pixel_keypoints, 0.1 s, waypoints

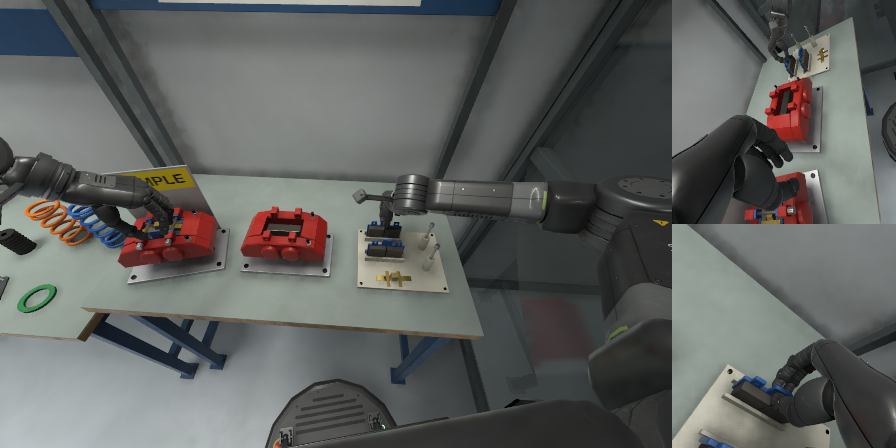R 142 -6 700, 0 66 75, 7 -75 66, 0, tips 15 41 123, 23 56 125, 6 56 125, -10 41 58, -21 40 53. L -356 13 472, 0 65 76, -88 36 -31, 20, tips 15 -29 125, 21 -64 126, 4 -64 125, -12 -65 122, -28 -67 109. Base. Head -8 48. Camera 604, 0 -66 -75

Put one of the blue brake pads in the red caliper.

R557440479549495479549484487t502514494i499494498m500492496r500500498l500500499 L273436499307513501326504498t500500500i500500500m500500501r500500500l500500500 B501500500 E500499
